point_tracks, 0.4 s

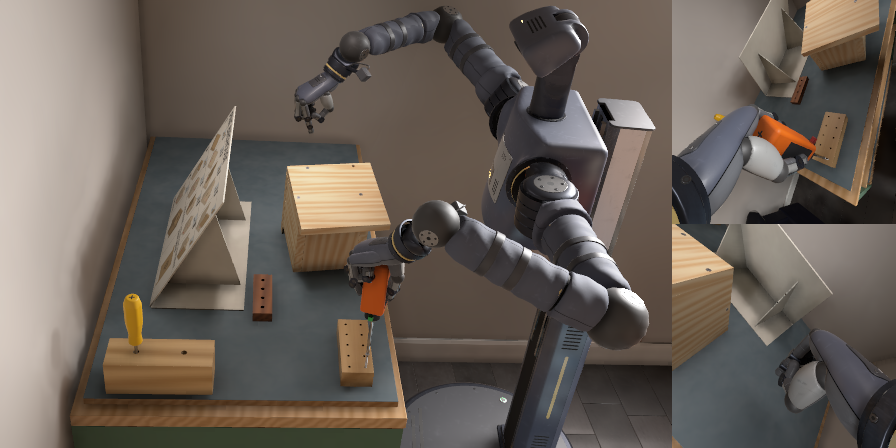R -60 -233 1944, -7 83 55, -92 16 -36, 0, tips 21 44 80, 17 48 124, 7 43 74, -10 40 66, -22 39 59. L 63 117 1383, -10 84 53, 77 40 -50, 33, tips 31 -21 123, 22 -73 126, 6 -66 124, -10 -43 56, -22 -42 51. Base. Camera 1093, 8 -83 -55
0: (313.1, 81.7, 1.878)
1: (314.0, 126.9, 1.948)
2: (306.4, 127.8, 1.941)
3: (0.021, 0.044, 0.080)
4: (0.017, 0.048, 0.124)
5: (0.007, 0.043, 0.074)
6: (-0.010, 0.040, 0.066)
7: (-0.022, 0.039, 0.059)
10: (380.0, 232.5, 1.319)
11: (383.6, 297.1, 1.370)
12: (359.4, 283.6, 1.396)
13: (0.031, -0.021, 0.123)
14: (0.022, -0.073, 0.126)
15: (0.006, -0.066, 0.124)
16: (-0.010, -0.043, 0.056)
17: (-0.022, -0.042, 0.051)
base: (0.000, 0.000, 0.000)

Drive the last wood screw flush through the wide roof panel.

0: (313.3, 81.6, 1.879)
1: (314.2, 126.7, 1.949)
2: (306.6, 127.7, 1.941)
3: (0.021, 0.045, 0.080)
4: (0.017, 0.047, 0.125)
10: (381.6, 218.7, 1.305)
11: (381.8, 282.6, 1.360)
12: (364.1, 272.9, 1.379)
13: (0.029, -0.055, 0.112)
14: (0.022, -0.054, 0.121)
15: (0.005, -0.054, 0.118)
16: (-0.011, -0.042, 0.056)
